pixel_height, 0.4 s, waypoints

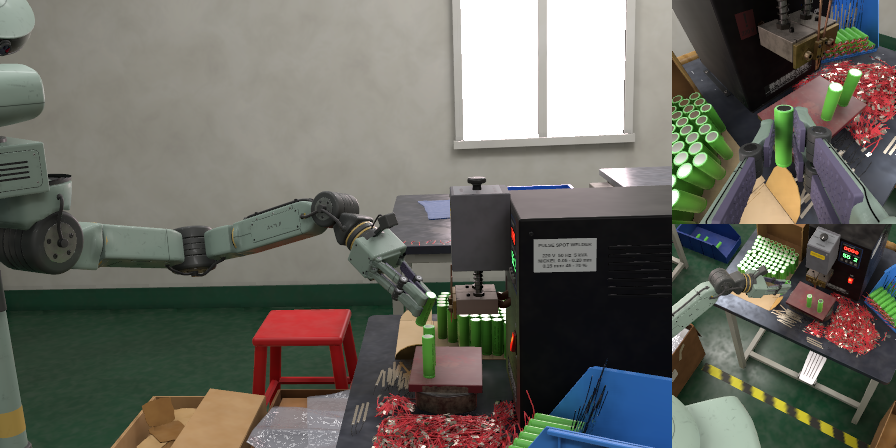R 122 405 1268, 57 53 -63, -76 4 -65, 17. Camera 529, -1 21 98, 100 6 0

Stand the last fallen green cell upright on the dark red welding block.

R420304120474490479483
